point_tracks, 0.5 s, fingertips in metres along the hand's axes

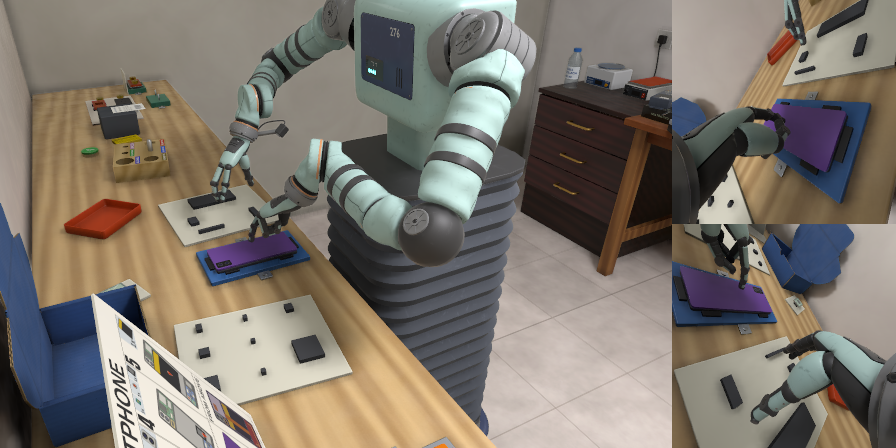R -225 -78 1196, 0 87 49, -57 40 -72, 81, tips 13 -9 104, 17 87 105, 3 87 105. L -117 35 1048, 1 88 48, 100 1 -3, 0, tips 27 -66 80, 24 -92 102, 5 -34 54. Base. Camera 585, -1 -87 -49
0: (229.8, 137.9, 1.137)
1: (250.2, 180.9, 1.232)
2: (218.8, 196.7, 1.160)
3 thumb: (0.013, -0.009, 0.104)
4 index: (0.017, 0.087, 0.105)
5 middle: (0.003, 0.087, 0.105)
10: (272.0, 185.7, 0.990)
11: (280.9, 241.0, 1.048)
12: (270.8, 240.9, 1.048)
13 thumb: (0.027, -0.066, 0.080)
14 index: (0.024, -0.092, 0.102)
15 middle: (0.005, -0.034, 0.054)
base: (0.000, 0.000, 0.000)

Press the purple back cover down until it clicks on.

0: (229.7, 138.0, 1.137)
1: (250.2, 180.9, 1.232)
2: (218.8, 196.8, 1.159)
10: (273.2, 197.2, 1.001)
11: (282.0, 251.3, 1.059)
12: (272.0, 251.2, 1.060)
15 middle: (0.005, -0.034, 0.053)
